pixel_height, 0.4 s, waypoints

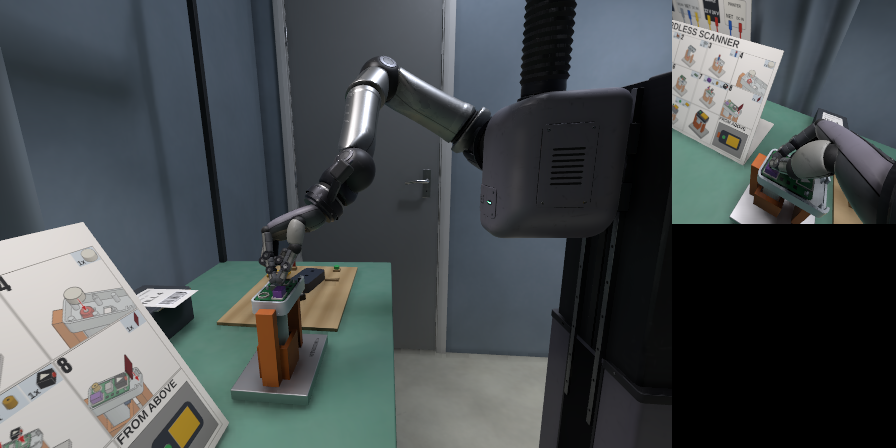R -88 162 426, -10 81 -57, -98 0 17, 0, tips 13 36 105, 14 44 106, 5 37 62, -8 34 55. Base. Camera 329, -1 21 98, 100 4 0

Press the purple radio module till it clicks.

R279285152500500501500t501505499i501496499m500500496r500500497 B500500500
